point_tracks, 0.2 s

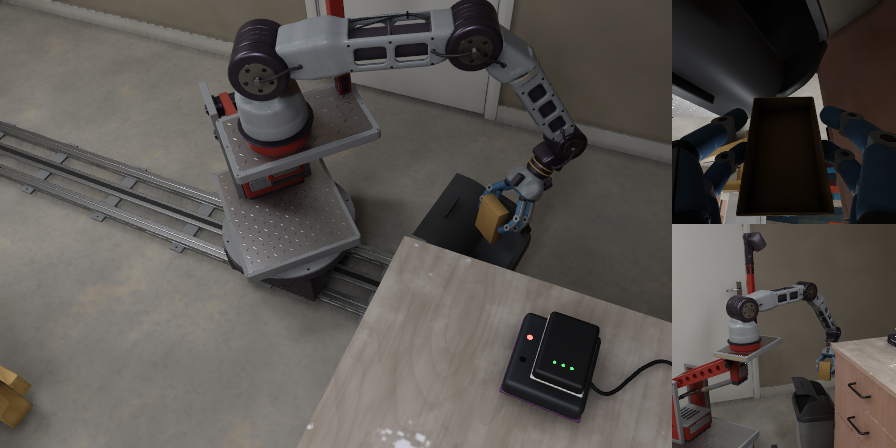R 408 -18 1483, -48 71 51, 42 70 -58, 67, tips 18 -41 147, 18 41 147, -18 41 146, -18 -40 147. Base. Camera 1837, -9 -61 -79
0: (527.0, 180.5, 1.422)
1: (486.5, 204.3, 1.508)
2: (506.3, 228.1, 1.458)
3: (0.018, -0.041, 0.147)
4: (0.018, 0.041, 0.147)
5: (-0.018, 0.041, 0.146)
6: (-0.018, -0.040, 0.147)
base: (0.000, 0.000, 0.000)

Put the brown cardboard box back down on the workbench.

0: (529.4, 178.7, 1.368)
1: (491.4, 201.0, 1.469)
2: (508.2, 227.0, 1.417)
4: (0.018, 0.042, 0.147)
5: (-0.018, 0.015, 0.141)
6: (-0.018, -0.014, 0.142)
